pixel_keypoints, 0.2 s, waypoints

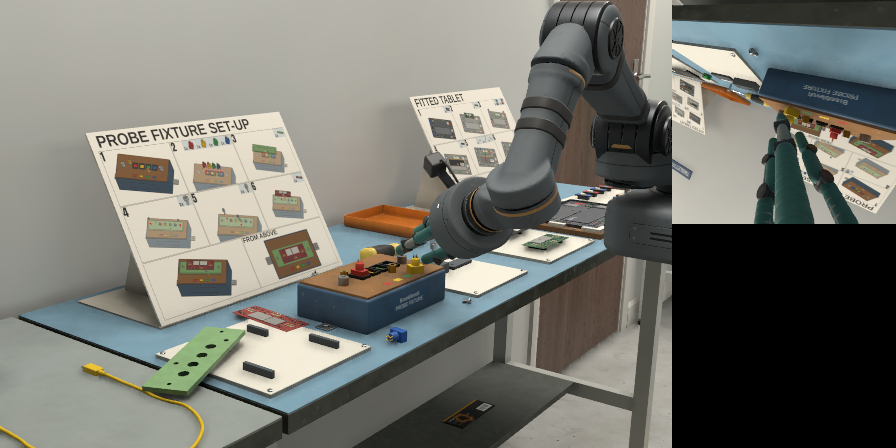R 123 32 1320, -34 24 91, -24 91 -33, 34. Base. Camera 429, 1 -97 -23

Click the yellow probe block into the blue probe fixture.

R613480505587509504574551497 B500500500
